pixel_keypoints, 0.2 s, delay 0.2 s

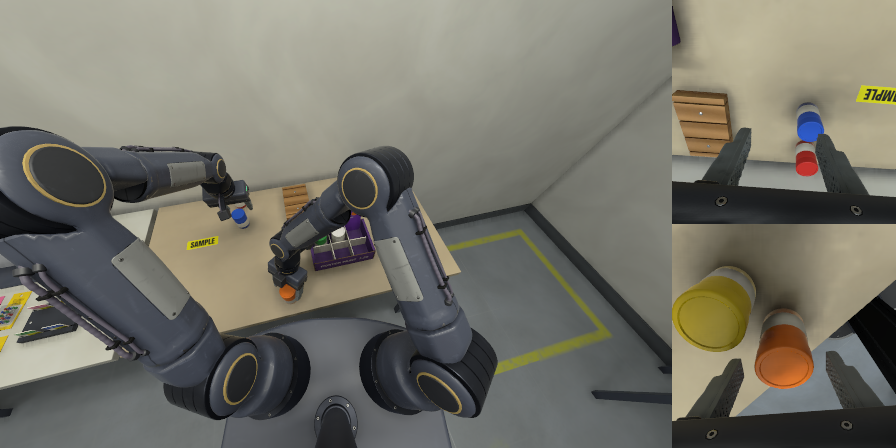R -155 209 718, -14 73 67, 85 43 -29, 76. L -310 -51 715, -6 34 94, -97 18 -13, 59. Base. Head -1 55. Camera 788, 0 -57 -82

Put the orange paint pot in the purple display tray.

R451562501446591490456601511 L387448500 B500500500
